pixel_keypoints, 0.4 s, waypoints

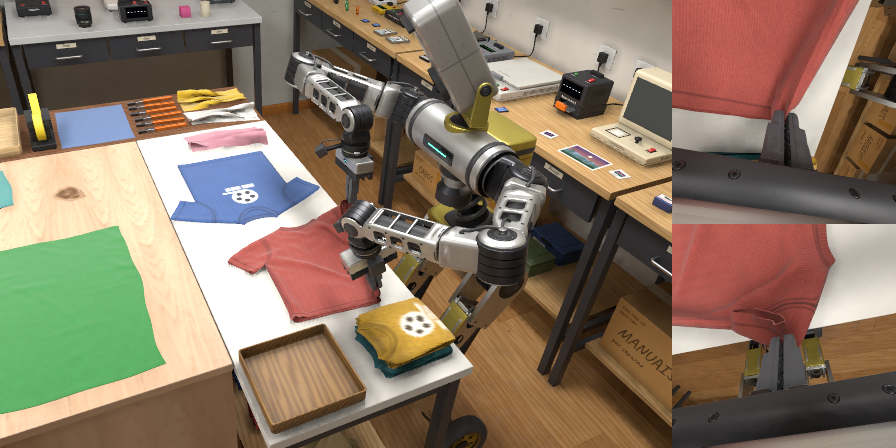R 38 -66 1456, -5 85 52, -44 -49 76, 2. L 88 132 1297, 19 68 71, 88 -44 18, 3. Base. Camera 1767, 5 -81 -58

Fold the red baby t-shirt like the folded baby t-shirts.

R529408511526471518523466514 L542531510550583508539591505 B500500500
